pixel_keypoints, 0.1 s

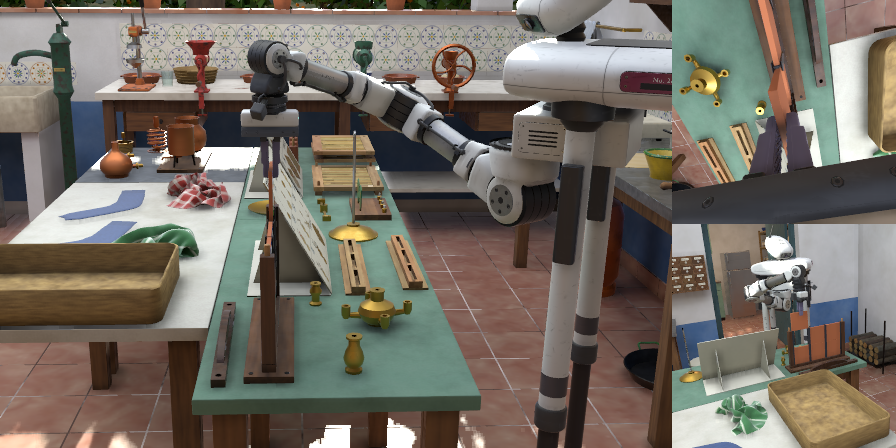R -130 -106 1680, -1 96 28, -100 1 -5, 7. Base. Camera 690, 1 -96 -28

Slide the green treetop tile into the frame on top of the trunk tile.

R433335501439424501430424501 B500500500
